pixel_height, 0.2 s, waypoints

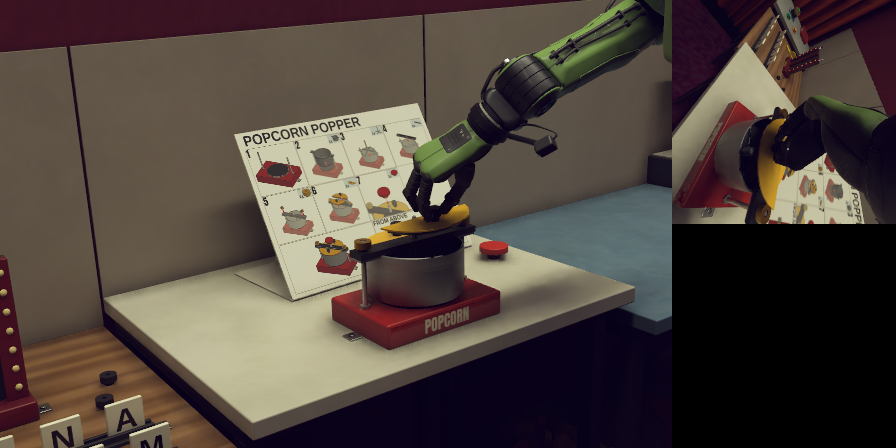R 128 343 1227, -14 86 49, -95 2 -31, 13, tips 15 31 124, 24 59 126, 6 59 125, -10 43 56. Base. Camera 528, -1 28 96, 100 5 0

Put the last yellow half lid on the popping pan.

R433215175498494502488t502511497i498493498m500495498r500500500 B500500500
